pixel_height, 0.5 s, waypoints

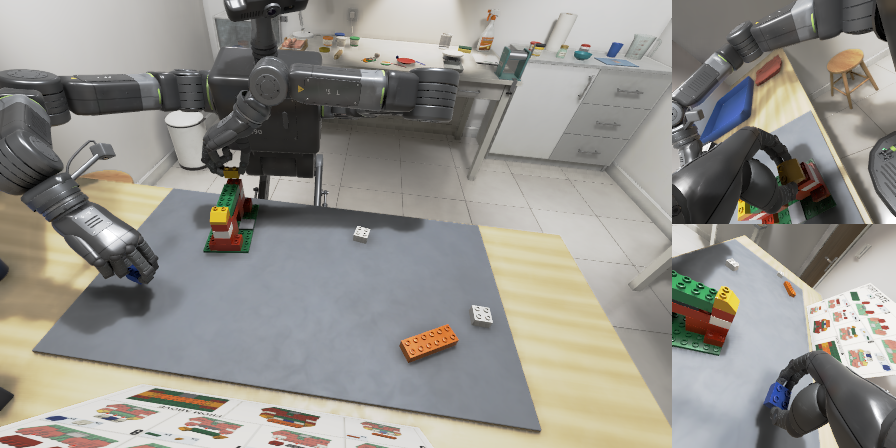R -330 453 356, 0 100 0, 92 0 -40, 27, tips 15 26 124, 24 67 125, 6 68 125, -10 43 56, -22 42 51. L -212 393 597, 0 100 0, 100 0 7, 26, tips 15 -26 124, 23 -68 125, 7 -68 125, -10 -43 56, -22 -42 51. Base. Camera 525, 4 68 74, 100 -5 0

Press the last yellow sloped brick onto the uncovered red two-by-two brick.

R136268072500500500486t501512497i499493498m500495498r500500500l501499500 L229169127500503501484t501484496i499508498m499509497r500500500l501501501 B500500500
